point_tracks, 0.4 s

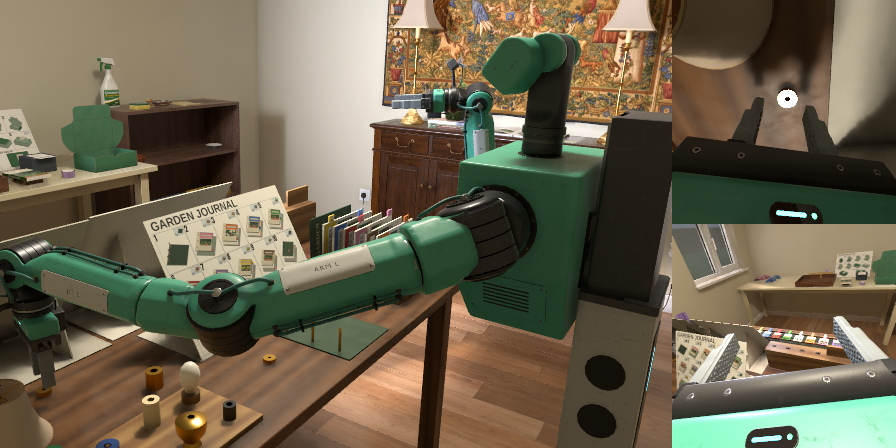R 163 -323 1574, -99 0 16, 15 -32 93, 110. L -513 263 1047, -1 96 30, -65 -23 73, 46. Base. Camera 612, 3 -96 -29
0: (443.0, 99.2, 1.554)
1: (395.4, 103.8, 1.513)
2: (398.2, 97.6, 1.634)
10: (33.0, 310.4, 1.011)
11: (37.5, 365.2, 1.071)
12: (48.5, 380.5, 1.023)
base: (0.000, 0.000, 0.000)

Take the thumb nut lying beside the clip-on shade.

0: (443.3, 99.2, 1.554)
1: (395.7, 103.8, 1.513)
2: (398.5, 97.5, 1.634)
10: (30.9, 314.0, 1.012)
11: (34.7, 368.6, 1.071)
12: (45.6, 384.2, 1.023)
